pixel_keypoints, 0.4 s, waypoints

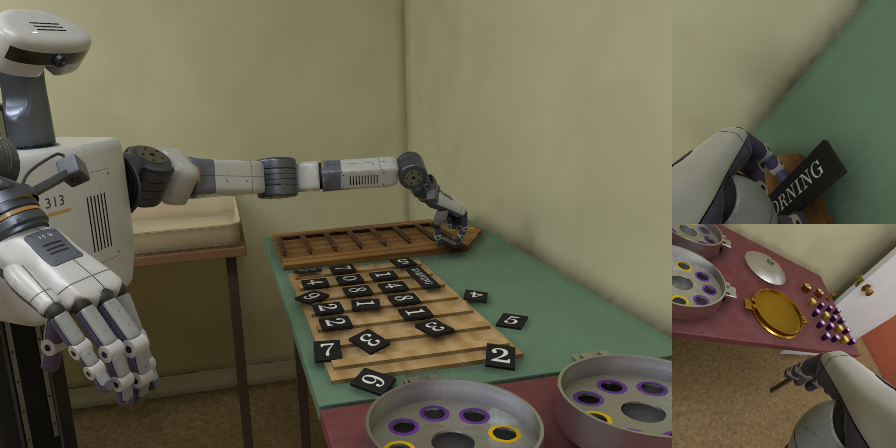R -221 134 594, 5 97 25, 90 6 -43, 96, tips 15 -12 123, 21 106 124, 4 106 125, -13 107 122, -28 104 102. L 287 39 1636, 1 89 46, -98 11 -19, 19, tips 15 -23 125, 15 -69 125, 6 -45 65, -10 -42 58, -22 -41 52. Base. Camera 488, -5 -97 -25

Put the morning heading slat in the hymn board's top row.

R243528501 L615457501602522501620519502t500502500i500498500m500500500r500501501l501500501 B500500500
